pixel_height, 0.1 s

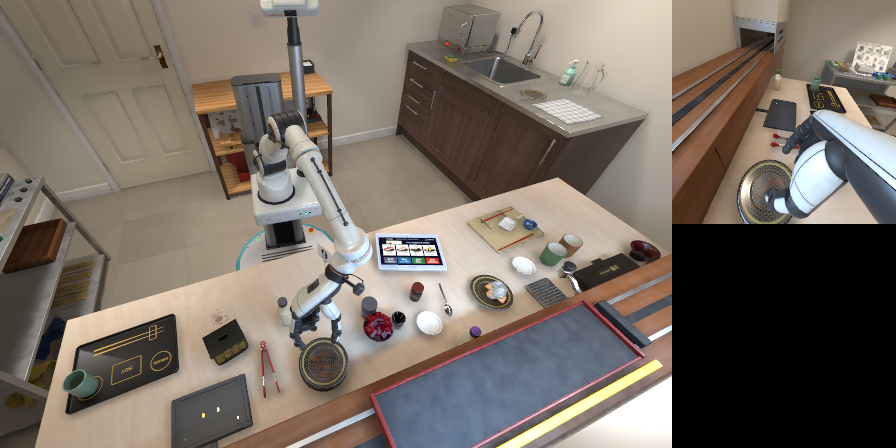R -51 823 346, 13 90 -41, -98 6 -18, 45, tips 21 21 177, 21 112 178, 9 62 105, -14 57 94, -30 55 84. Base. Camera 985, 0 72 70, 100 0 0

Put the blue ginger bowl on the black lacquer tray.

R317340162500500500501t500500500i500500500m500500500r500500500l500500500 B498563536
